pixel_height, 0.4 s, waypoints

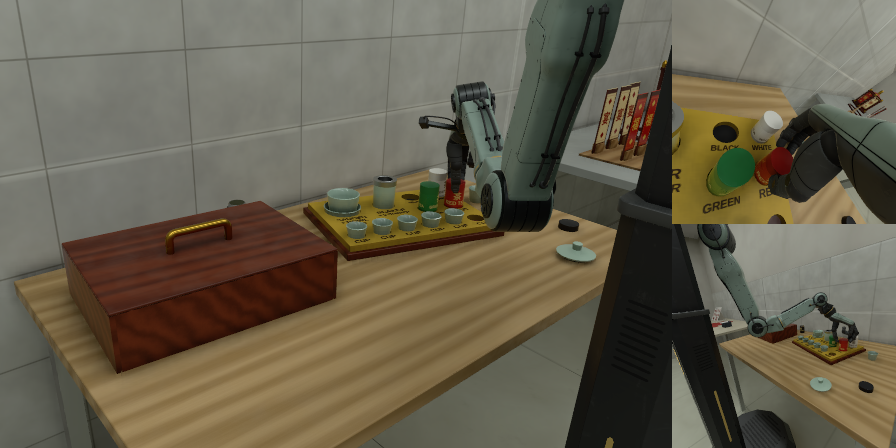R 308 461 1358, 3 100 4, 24 -5 97, 45, tips 18 23 148, 32 87 150, 8 87 150, -14 51 68. Base. Camera 555, 1 40 92, 100 -3 0

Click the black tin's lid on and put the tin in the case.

R462172116500500500510t501496500i499505500m500505500r500497511 B500500500
